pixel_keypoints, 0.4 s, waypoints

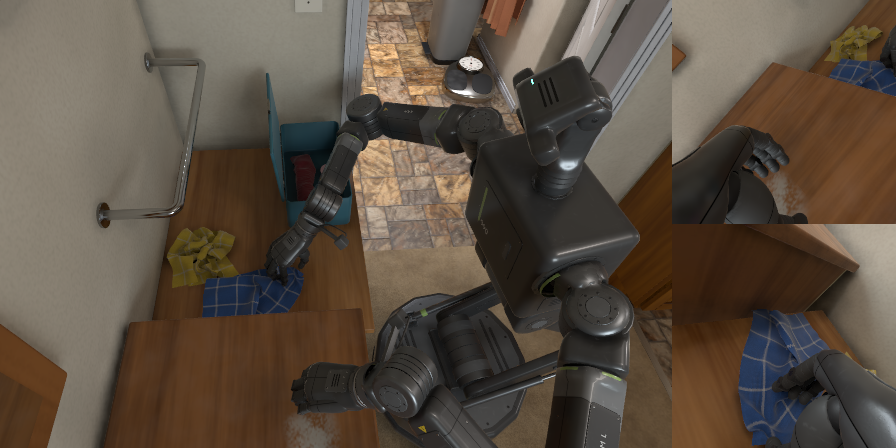R -116 126 1137, -6 61 79, -80 44 -40, 48, tips 11 13 121, 27 75 130, 3 78 126, -13 78 122, -28 79 110. L -12 297 775, -4 60 80, 97 20 -11, 55, tips 15 -12 124, 21 -82 125, 4 -82 125, -12 -82 121, -27 -84 109. Base. Camera 1021, 3 -60 -80

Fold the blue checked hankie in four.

R451533500464564500438581499t502501502i497504498m500500500r500500500l500502499 L494716500512758500473744500t500500500i500499500r500500500l500500500 B500500500
